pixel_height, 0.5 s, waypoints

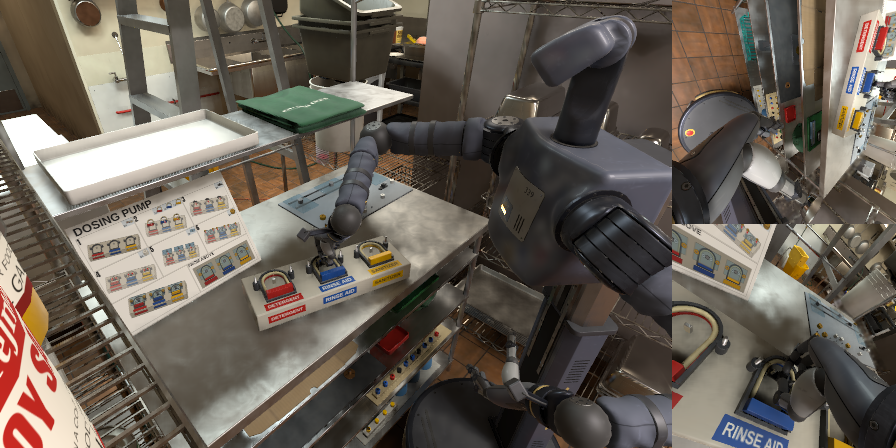R -40 693 849, 0 100 -1, -41 1 91, 2, tips 18 34 107, 19 58 108, 7 45 62, -10 43 56, -22 42 50. L 310 669 513, 8 5 100, 51 -86 0, 96, tips 15 12 123, 21 -106 124, 4 -106 125, -13 -107 122, -28 -104 102. Base. Camera 771, -1 56 83, 100 1 0

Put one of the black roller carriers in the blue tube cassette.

R324262070500500500498t500505498i501495497m500499501r500500500l500500500 L490354102 B500500500
